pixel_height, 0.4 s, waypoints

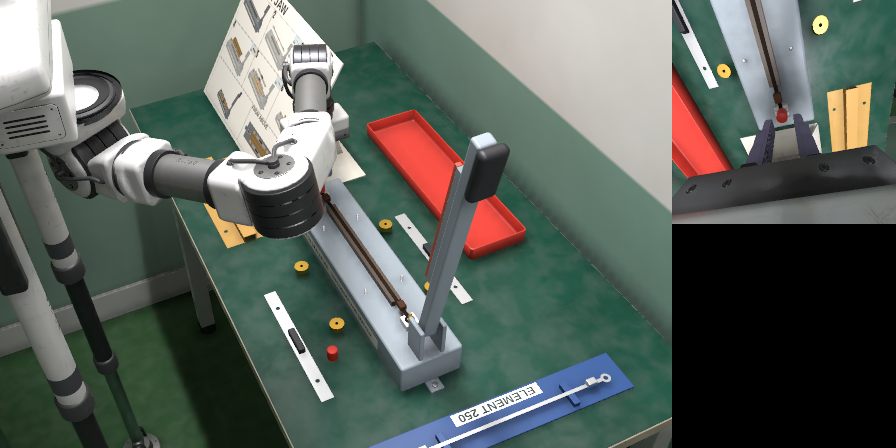R -63 937 1131, 0 100 1, -91 0 -42, 27. Base. Camera 1055, -2 69 73, 100 3 0

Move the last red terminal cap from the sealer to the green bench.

R319180094
